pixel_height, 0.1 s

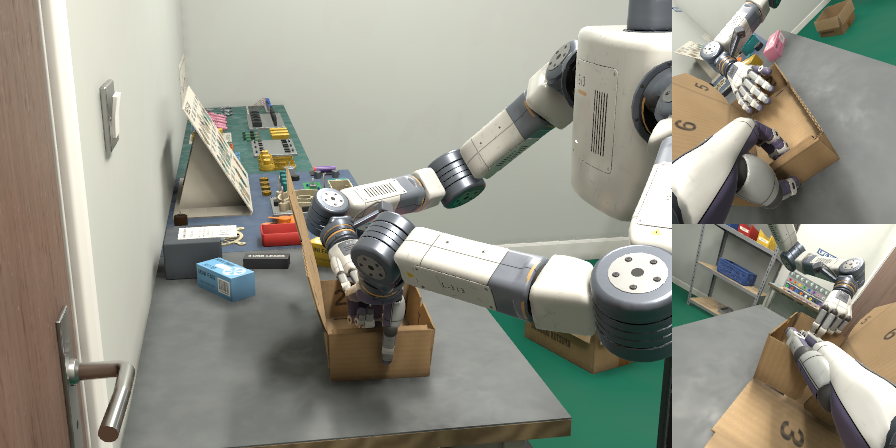R 63 572 1393, 29 90 -32, 18 -38 -91, 28, tips 52 105 74, 27 144 97, 4 153 102, -17 144 97, -40 123 84. L 60 538 1170, -2 100 4, 6 4 -100, 19, tips 16 -30 124, 23 -64 125, 6 -63 125, -10 -42 57, -21 -40 55. Base. Camera 582, -1 28 96, 100 2 0

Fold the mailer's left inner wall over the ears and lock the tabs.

R379313007501500500501t499500501i500500500m500499500l500500500 L385356032500500497484t500493499i500502499m500503500r500501503l501500500 B500500500
